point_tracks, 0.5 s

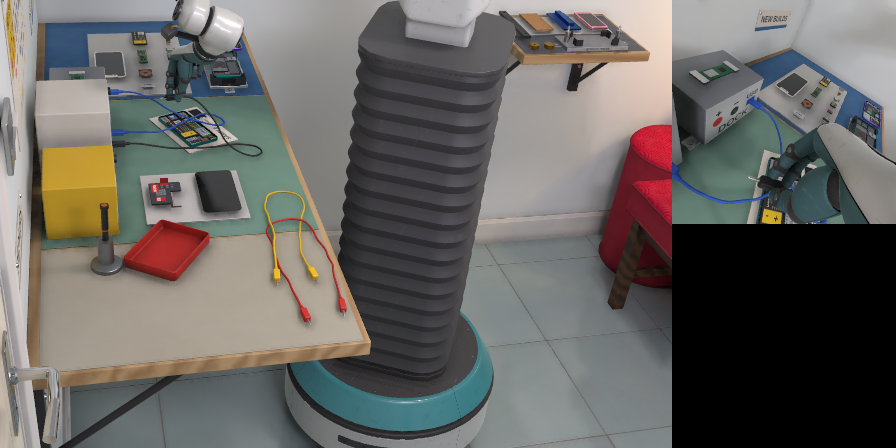R -342 -281 2002, -31 83 46, -44 -56 71, 5, tips 14 36 125, 26 55 126, 6 56 125, -10 43 55, -22 41 51. Base. Camera 1020, 8 -83 -56
0: (188.3, 40.2, 1.946)
1: (177.2, 94.5, 1.993)
2: (173.5, 89.2, 2.011)
3: (0.014, 0.036, 0.125)
4: (0.026, 0.055, 0.126)
5: (0.006, 0.056, 0.125)
6: (-0.010, 0.043, 0.055)
7: (-0.022, 0.041, 0.051)
base: (0.000, 0.000, 0.000)

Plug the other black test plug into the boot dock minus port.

0: (188.0, 40.6, 1.945)
1: (176.5, 94.4, 1.994)
2: (173.5, 90.1, 2.008)
3: (0.018, 0.062, 0.114)
4: (0.021, 0.041, 0.120)
5: (0.005, 0.046, 0.120)
6: (-0.010, 0.042, 0.056)
base: (-0.022, -0.004, -0.026)
